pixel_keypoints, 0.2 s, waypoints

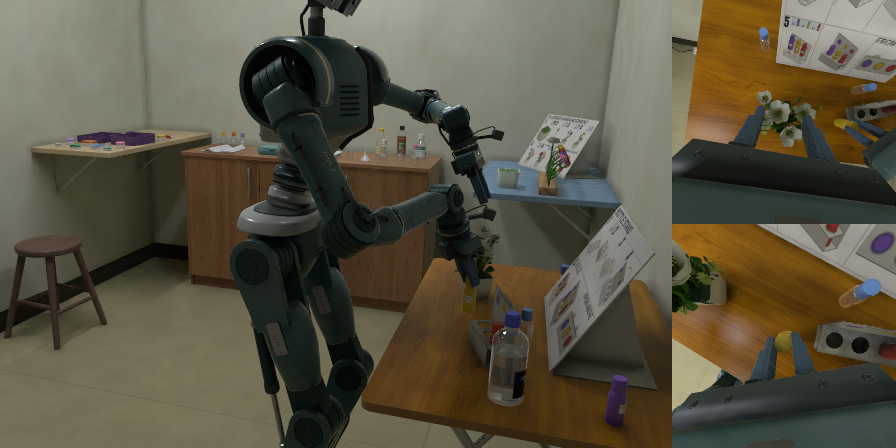R 303 124 1385, 34 86 39, 42 23 -88, 21. L 373 -68 1541, 38 92 9, -35 23 -91, 50. Base. Camera 576, 2 -97 -25

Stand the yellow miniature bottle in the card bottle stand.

R622512457635580451641584463 L629392500 B500500500
